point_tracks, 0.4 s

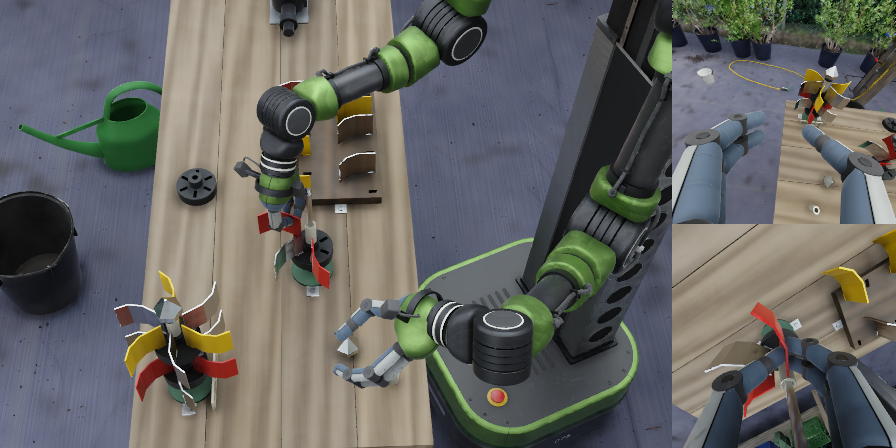R -85 -12 1699, 11 49 87, 39 -82 41, 0, tips 0 -5 145, 12 8 146, -12 8 146. L 16 175 1301, -82 37 43, -7 -82 57, 40, tips 0 29 145, 12 -28 147, -12 -28 147. Base. Camera 1543, -1 -57 -82
0: (277.0, 181.2, 1.595)
1: (285.5, 221.1, 1.694)
2: (290.1, 211.9, 1.703)
3: (0.000, -0.005, 0.145)
4: (0.012, 0.008, 0.146)
5: (-0.012, 0.008, 0.146)
10: (421.8, 322.3, 1.249)
11: (344.6, 331.4, 1.318)
12: (348.1, 370.7, 1.284)
13: (0.000, 0.029, 0.145)
14: (0.012, -0.028, 0.147)
15: (-0.012, -0.028, 0.147)
base: (0.000, 0.000, 0.000)

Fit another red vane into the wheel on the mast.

0: (277.4, 183.5, 1.600)
1: (285.8, 223.2, 1.700)
2: (290.4, 214.1, 1.708)
3: (0.000, 0.018, 0.130)
4: (0.012, -0.014, 0.134)
5: (-0.012, -0.015, 0.134)
10: (421.7, 322.3, 1.249)
11: (344.6, 331.6, 1.318)
12: (348.0, 370.6, 1.284)
13: (0.000, 0.028, 0.145)
